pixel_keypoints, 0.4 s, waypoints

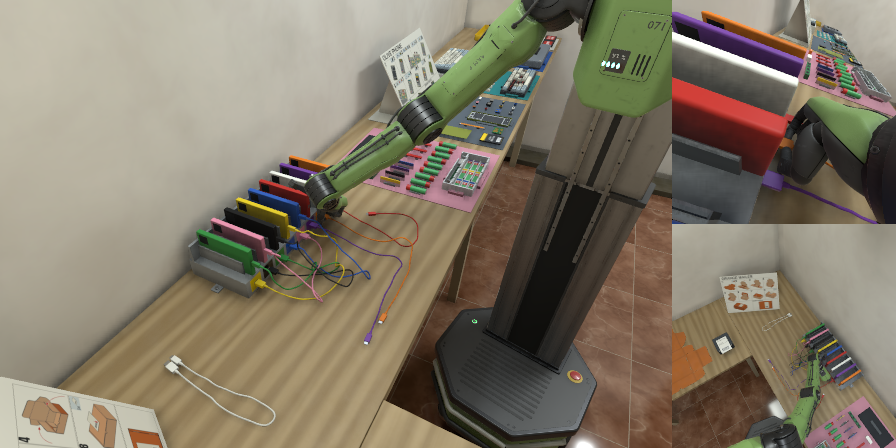R -33 -13 1248, -22 66 72, 54 -52 66, 2, tips 14 35 105, 18 59 108, 7 45 62, -10 44 55. Base. Camera 789, -2 -78 -63

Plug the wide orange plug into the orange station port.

R493444502483491503485488499t506522486i505477484m500500500r500500500 B500500500
